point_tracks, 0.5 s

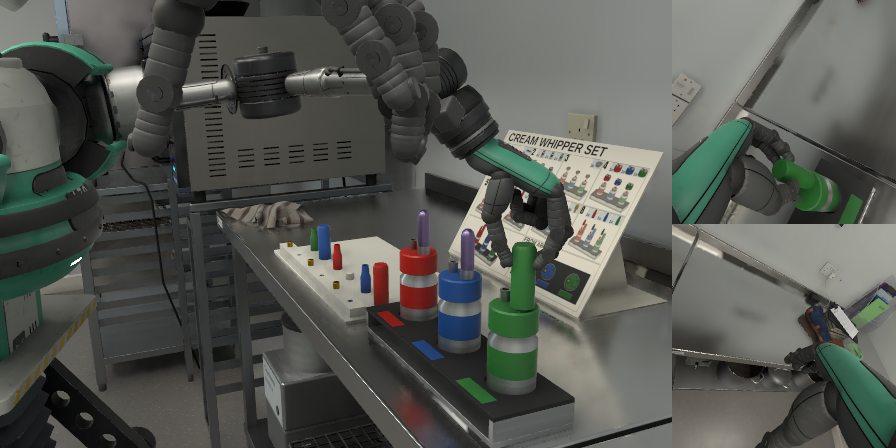R -27 -42 285, 3 97 24, 99 1 -14, 96, tips 15 -12 123, 21 106 124, 4 106 125, -13 107 122, -28 104 102. L 212 37 725, 3 97 25, -98 -2 18, 19, tips 16 -30 124, 24 -63 125, 5 -64 124, -10 -40 60, -21 -40 54. Base. Camera 426, -3 -97 -25
0: (258.9, -174.2, 0.256)
1: (149.6, 129.8, 0.293)
2: (404.9, 126.6, 0.277)
3: (0.015, -0.012, 0.123)
4: (0.021, 0.106, 0.124)
5: (0.004, 0.106, 0.125)
6: (-0.013, 0.107, 0.122)
7: (-0.028, 0.104, 0.102)
10: (527.1, 149.9, 0.695)
11: (504.7, 255.2, 0.729)
12: (540.2, 256.1, 0.722)
13: (0.016, -0.030, 0.124)
14: (0.024, -0.063, 0.125)
15: (0.005, -0.064, 0.124)
16: (-0.010, -0.040, 0.060)
17: (-0.021, -0.040, 0.054)
base: (0.000, 0.000, 0.000)

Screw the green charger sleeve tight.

0: (260.1, -175.1, 0.256)
1: (150.5, 129.2, 0.293)
2: (406.1, 126.0, 0.277)
10: (527.4, 152.5, 0.698)
11: (515.6, 255.2, 0.738)
12: (529.3, 260.9, 0.717)
13: (0.017, -0.053, 0.116)
14: (0.022, -0.050, 0.121)
15: (0.005, -0.055, 0.121)
16: (-0.010, -0.041, 0.057)
17: (-0.021, -0.041, 0.051)
